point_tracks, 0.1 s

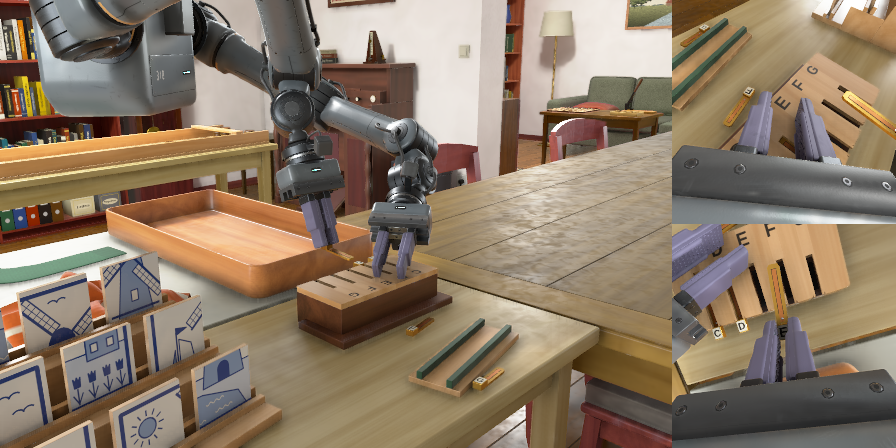R -17 23 1014, 25 97 -7, -82 17 -55, 11. L 82 65 972, -25 68 -69, -95 -5 29, 27. Base. Camera 398, -2 -96 -26
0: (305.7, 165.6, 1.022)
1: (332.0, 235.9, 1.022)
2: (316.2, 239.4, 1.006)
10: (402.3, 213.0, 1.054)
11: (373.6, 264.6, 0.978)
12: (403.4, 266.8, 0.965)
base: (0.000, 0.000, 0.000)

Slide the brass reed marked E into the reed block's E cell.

0: (295.0, 172.2, 1.061)
1: (319.5, 239.9, 1.060)
2: (310.1, 242.3, 1.048)
10: (398.0, 223.6, 1.066)
11: (369.9, 276.8, 0.993)
12: (399.2, 279.2, 0.980)
